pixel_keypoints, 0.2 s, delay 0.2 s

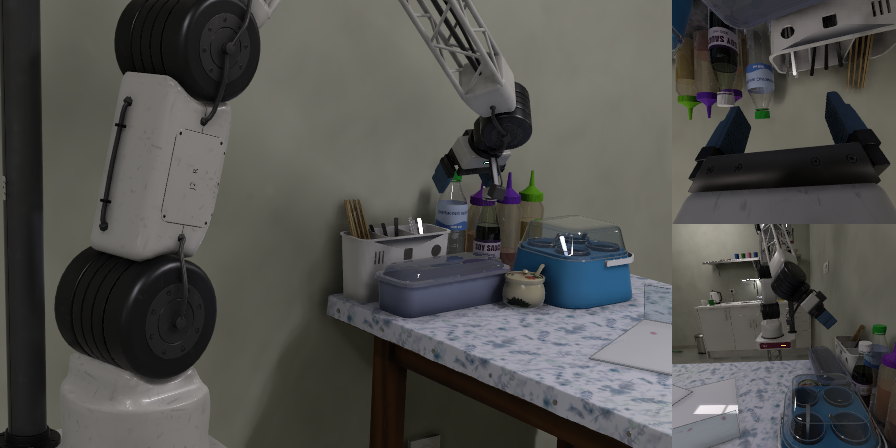R 241 -85 2125, -31 57 76, -89 12 -45, 94. Camera 558, 4 -98 -19

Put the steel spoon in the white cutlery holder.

done
